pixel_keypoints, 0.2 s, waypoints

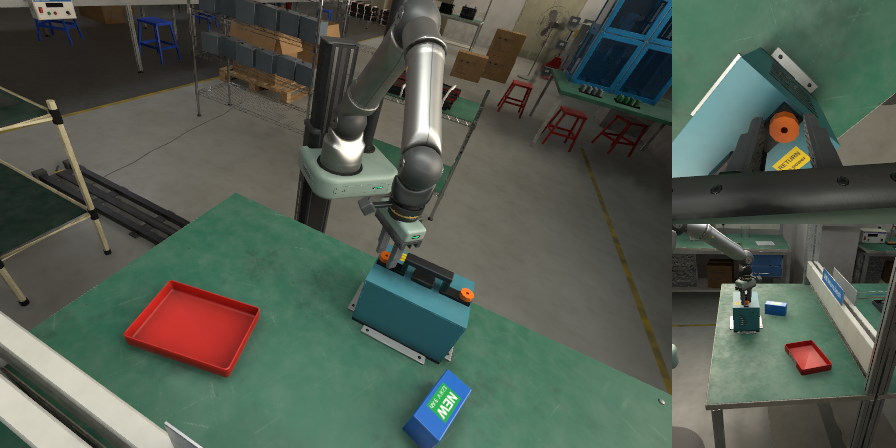R 112 69 722, -17 76 63, -37 -64 67, 37. Base. Camera 662, 17 -76 -63

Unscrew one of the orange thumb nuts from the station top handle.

R565482500549559496548532504
